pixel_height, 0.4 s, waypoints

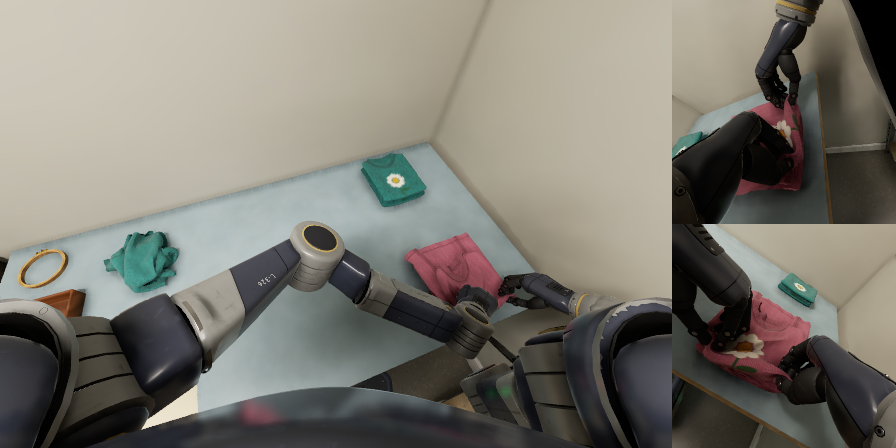R 457 660 177, -19 98 2, -40 -9 91, 2, tips 16 47 122, 22 65 125, 4 63 124, -12 61 121, -27 63 109. L 345 660 136, 13 99 -1, -71 9 -70, 1, tips 15 -39 123, 20 -54 126, 3 -56 125, -12 -47 120, -28 -50 109. Base. Head 0 58. Camera 729, 0 85 53, 100 0 0

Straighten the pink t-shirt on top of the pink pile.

R508299066500500500498t503523487i499486495m500493498r500500500 L471316067500500500499t504470485i499520491m501507497l500500500 B500500500
